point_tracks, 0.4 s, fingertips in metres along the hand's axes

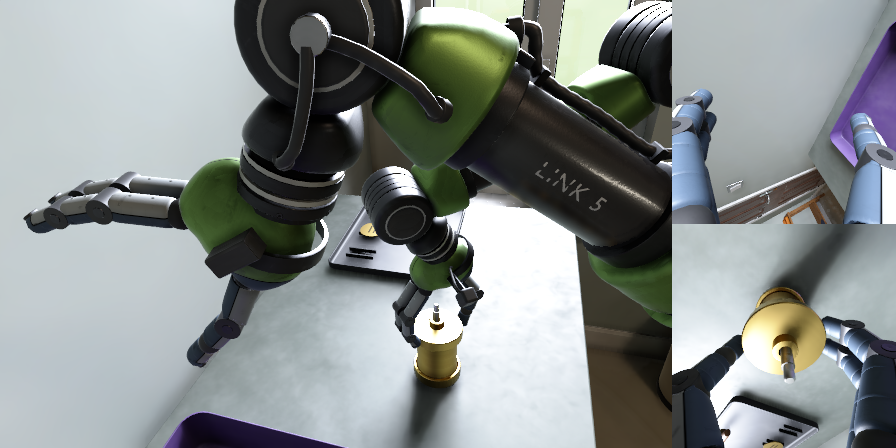R 153 154 684, 6 86 51, -94 21 -25, 68, tips 0 -43 145, 12 42 147, -12 42 147. L -146 45 332, -82 40 41, 55 75 36, 126, tips 0 75 145, 12 -74 147, -12 -74 147. Base. Camera 598, -12 -85 -51
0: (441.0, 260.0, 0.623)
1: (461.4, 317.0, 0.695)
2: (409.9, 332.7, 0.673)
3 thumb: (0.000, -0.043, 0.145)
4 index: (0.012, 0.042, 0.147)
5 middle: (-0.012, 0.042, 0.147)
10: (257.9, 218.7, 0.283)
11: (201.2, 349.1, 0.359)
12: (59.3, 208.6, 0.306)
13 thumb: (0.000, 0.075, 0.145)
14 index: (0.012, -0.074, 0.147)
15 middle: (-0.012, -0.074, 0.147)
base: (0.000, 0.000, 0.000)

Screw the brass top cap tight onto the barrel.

0: (440.3, 264.6, 0.619)
1: (457.3, 338.0, 0.663)
2: (415.8, 315.2, 0.707)
3 thumb: (0.000, -0.007, 0.135)
4 index: (0.012, 0.013, 0.141)
5 middle: (-0.012, 0.013, 0.141)
10: (256.5, 219.1, 0.283)
11: (200.3, 349.5, 0.359)
12: (58.4, 209.1, 0.306)
